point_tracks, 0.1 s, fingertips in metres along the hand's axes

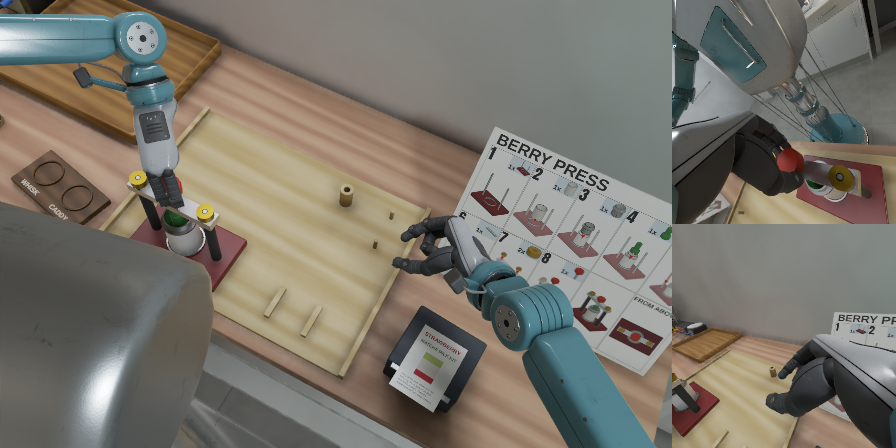R 99 35 843, -74 12 66, 31 -81 50, 15, tips 15 25 125, 15 68 126, 7 44 74. L -257 -57 907, -4 52 86, -31 -82 48, 33, tips 16 -22 124, 21 -70 125, 4 -70 125. Camera 960, 5 -51 -86
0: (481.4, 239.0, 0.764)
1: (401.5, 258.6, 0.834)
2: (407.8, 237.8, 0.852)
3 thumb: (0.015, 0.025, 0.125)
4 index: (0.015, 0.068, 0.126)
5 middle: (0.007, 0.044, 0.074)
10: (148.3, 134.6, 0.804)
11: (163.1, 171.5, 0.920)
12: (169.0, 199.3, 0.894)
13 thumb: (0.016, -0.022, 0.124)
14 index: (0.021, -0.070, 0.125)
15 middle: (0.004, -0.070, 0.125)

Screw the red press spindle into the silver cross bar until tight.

0: (481.8, 239.4, 0.764)
1: (401.8, 258.9, 0.834)
2: (408.1, 238.0, 0.852)
3 thumb: (0.015, 0.026, 0.125)
5 middle: (0.006, 0.044, 0.074)
10: (150.0, 134.8, 0.804)
11: (169.8, 174.9, 0.917)
12: (164.1, 195.7, 0.897)
13 thumb: (0.016, -0.034, 0.122)
14 index: (0.020, -0.061, 0.123)
15 middle: (0.004, -0.069, 0.124)
